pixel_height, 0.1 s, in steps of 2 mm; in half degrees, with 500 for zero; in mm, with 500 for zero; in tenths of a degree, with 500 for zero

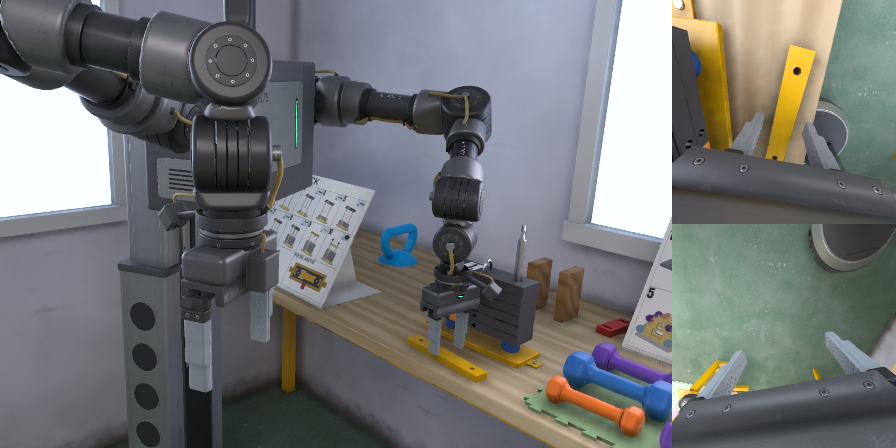R -97 293 591, 0 100 0, 36 0 93, 110. L 231 514 1097, 0 100 0, -83 1 -56, 55. Base. Camera 1308, 1 25 97, 100 -3 0

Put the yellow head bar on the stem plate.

R232351508 L445350390500500500500
